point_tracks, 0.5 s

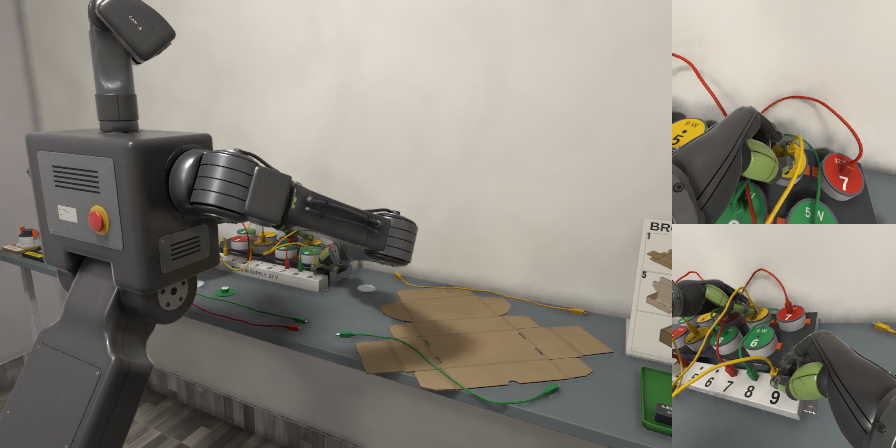R -53 121 1394, -66 52 54, 51 -22 83, 0, tips 19 39 125, 19 60 127, 7 45 63, -10 43 56, -22 42 51. L -83 40 1560, 69 70 18, -2 27 -96, 0, tips 15 -37 124, 17 -57 125, 7 -45 63, -10 -43 56, -22 -42 51. Base. Camera 1339, 0 -97 -26
0: (344.8, 244.7, 1.328)
1: (314.5, 266.9, 1.385)
2: (318.3, 264.8, 1.402)
3: (0.019, 0.039, 0.125)
4: (0.019, 0.060, 0.127)
5: (0.007, 0.045, 0.063)
6: (-0.010, 0.043, 0.056)
7: (-0.022, 0.042, 0.051)
10: (281.7, 208.9, 1.539)
11: (308.5, 236.5, 1.550)
12: (309.0, 234.7, 1.569)
13: (0.015, -0.037, 0.124)
14: (0.017, -0.057, 0.125)
15: (0.007, -0.045, 0.063)
16: (-0.010, -0.043, 0.056)
17: (-0.022, -0.042, 0.051)
base: (0.000, 0.000, 0.000)

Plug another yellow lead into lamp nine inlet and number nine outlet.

0: (344.7, 245.4, 1.329)
1: (314.4, 267.7, 1.386)
2: (318.2, 265.6, 1.403)
3: (0.020, 0.060, 0.117)
4: (0.019, 0.039, 0.119)
10: (282.3, 207.3, 1.540)
11: (309.0, 235.3, 1.546)
12: (309.7, 232.7, 1.574)
13: (0.015, -0.030, 0.125)
14: (0.015, -0.065, 0.125)
15: (0.006, -0.044, 0.073)
16: (-0.010, -0.041, 0.063)
17: (-0.021, -0.039, 0.059)
